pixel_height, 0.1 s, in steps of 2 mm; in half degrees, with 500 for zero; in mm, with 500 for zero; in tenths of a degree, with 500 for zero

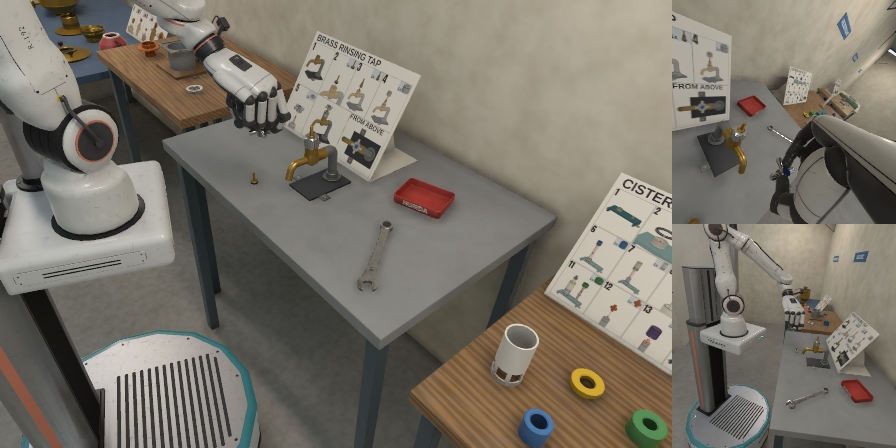R -147 530 985, 7 100 -1, 92 -7 -38, 5, tips 24 47 154, 26 82 156, 9 64 88, -14 61 79, -31 59 72. Base. Camera 1570, 2 62 78, 100 -4 0

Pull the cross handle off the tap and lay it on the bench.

R248146508499527502495t502514494i502487494m500500500r500500500l501500500 B500500500
